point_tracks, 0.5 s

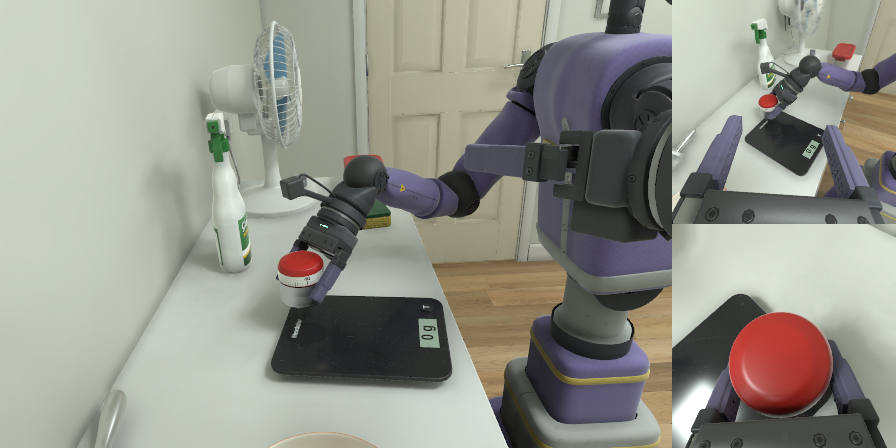R -47 82 641, -50 84 -20, -70 -26 66, 61. L 133 -46 332, -46 -19 87, 89 -5 46, 68. Camera 1263, -5 -91 -41
0: (344.2, 209.6, 0.665)
1: (320.5, 293.3, 0.614)
2: (281.9, 272.7, 0.668)
10: (721.0, 173.9, 0.228)
11: (562.8, 158.3, 0.352)
12: (475.7, 157.0, 0.312)

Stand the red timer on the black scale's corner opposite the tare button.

0: (341.0, 248.3, 0.609)
1: (320.6, 343.8, 0.557)
2: (278.2, 323.0, 0.599)
10: (721.5, 174.4, 0.228)
11: (563.0, 158.7, 0.352)
12: (475.8, 157.3, 0.311)
